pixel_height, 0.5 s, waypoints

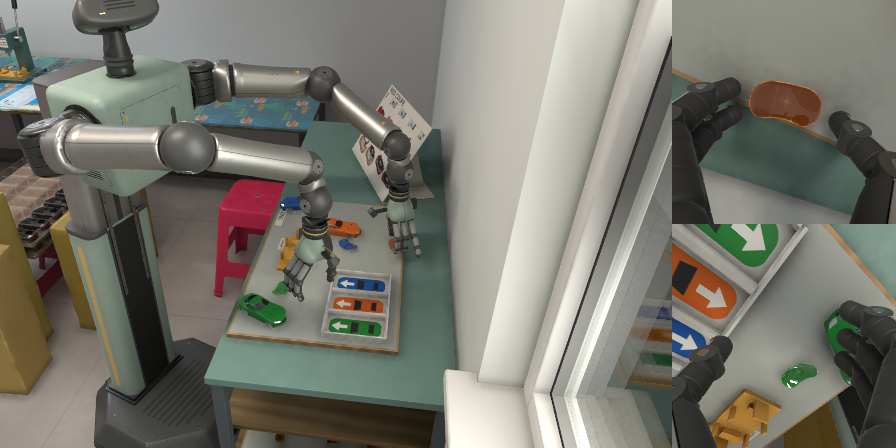R -42 881 1065, -3 100 -3, -80 -5 -60, 85, tips 0 -52 145, 23 51 147, 0 51 147, -23 51 147. L 199 952 1359, 4 100 -1, -29 2 96, 70, tips 0 47 145, 23 -42 147, 0 -42 147, -23 -102 130. Base. Camera 995, 1 55 83, 100 -2 0

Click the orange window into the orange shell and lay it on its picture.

R312282115t500499500i500500500m500500500r500500500 L397242032500501499484t500492500i500509500m500509500r500499499 B500500500
